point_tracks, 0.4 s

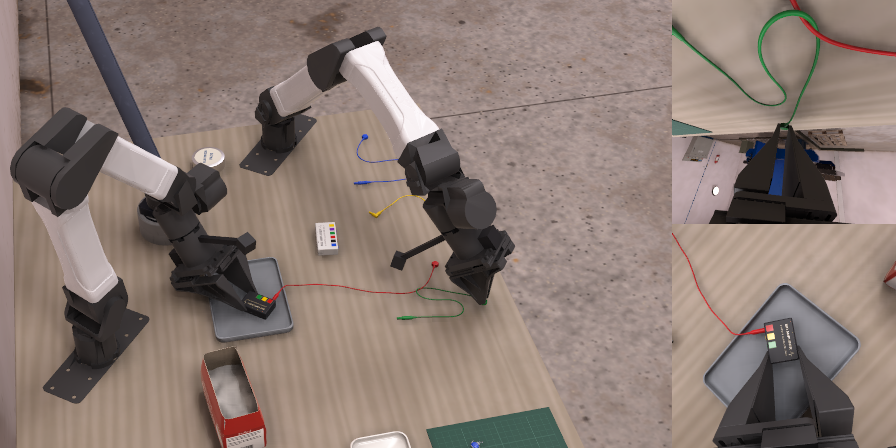R -144 120 1813, 44 80 41, -45 59 -67, 34. L 234 116 1811, 56 76 33, 44 -60 66, 11. Camera 1311, 0 -75 -66
0: (209.7, 238.1, 1.764)
1: (254.1, 286.5, 1.831)
2: (237.2, 307.7, 1.795)
10: (440.4, 238.5, 1.772)
11: (482.9, 288.6, 1.821)
12: (476.1, 301.1, 1.800)

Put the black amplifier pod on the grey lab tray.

0: (209.7, 238.0, 1.764)
1: (252.5, 288.4, 1.827)
2: (238.8, 305.7, 1.798)
10: (464.7, 239.7, 1.772)
11: (503.5, 297.7, 1.808)
12: (492.8, 308.2, 1.791)
